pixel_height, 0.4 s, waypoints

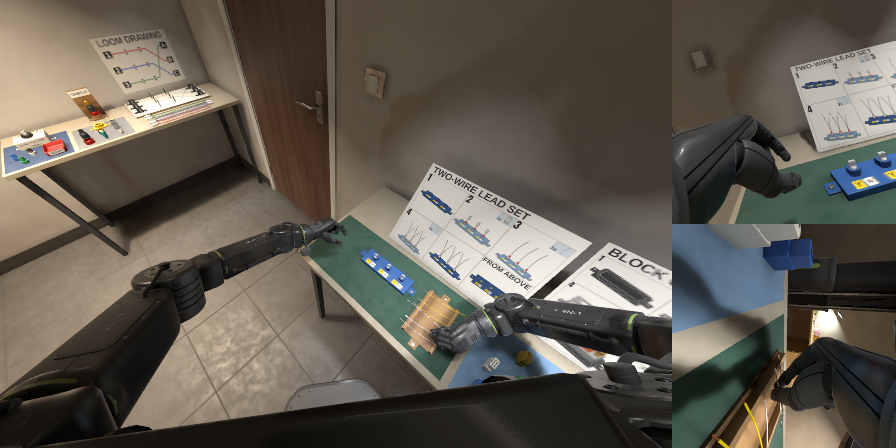R 271 674 158, -62 68 39, -56 -3 -83, 0, tips 13 35 105, 14 46 106, 5 37 61, -8 33 54, -18 33 49. L 18 601 437, 69 73 0, -51 48 -71, 8, tips 13 -24 105, 13 -54 105, 5 -37 62, -8 -34 55, -18 -33 50. Base. Camera 696, 0 77 63, 100 0 0

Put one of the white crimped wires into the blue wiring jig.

R436331043t500502499i501498499m500500500r500500501l500500501 L341236094500500500501t501500500i500500500m500500499r500500500l500500500 B500500500
